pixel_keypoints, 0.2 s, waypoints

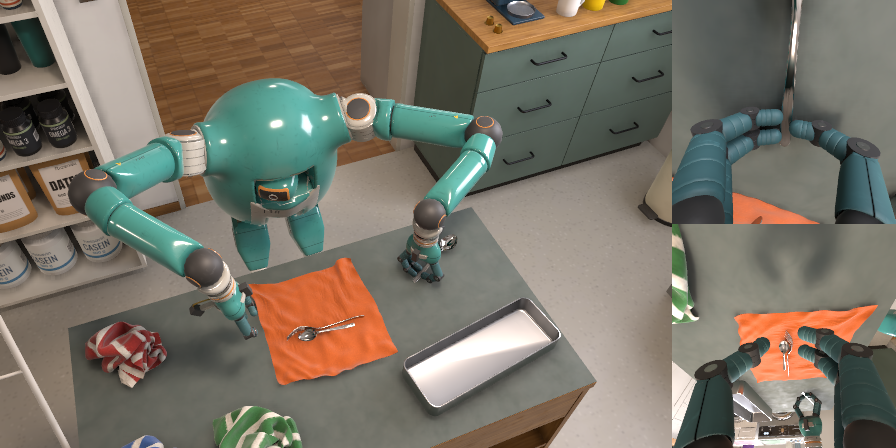R -186 213 1290, 25 56 79, -32 -72 62, 30, tips 0 -24 146, 12 23 147, -12 23 146. L 214 131 1529, 1 65 76, 76 49 -43, 6, tips 0 14 129, 12 -9 130, -12 -10 130. Base. Camera 2101, -1 -66 -76

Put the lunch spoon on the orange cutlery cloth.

R392606500417661498411629502t500500500i500500500m500500500 L587530499585576500578571498t500497499i500502500m500503499 B500500500
